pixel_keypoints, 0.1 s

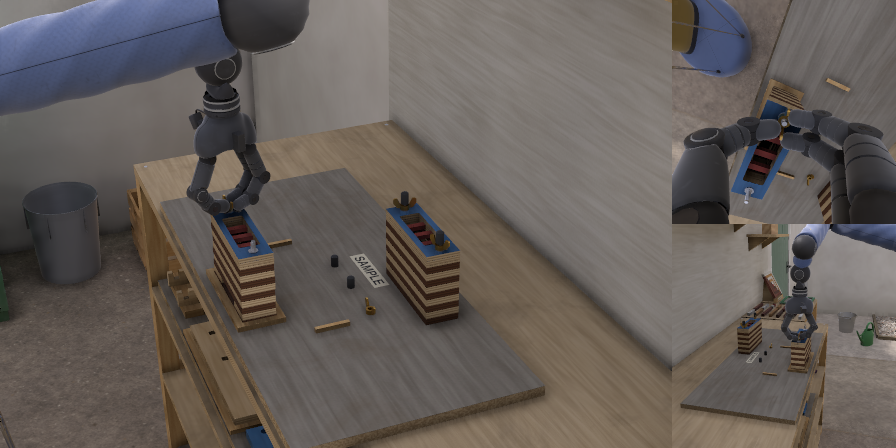R -180 -27 1915, 3 88 47, 76 -33 56, 3, tips 0 -15 159, 15 14 161, -15 7 159. Base. Camera 1025, -3 -88 -47

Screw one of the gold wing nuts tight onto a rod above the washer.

R389377500391475500399470499i500499500 B500500500
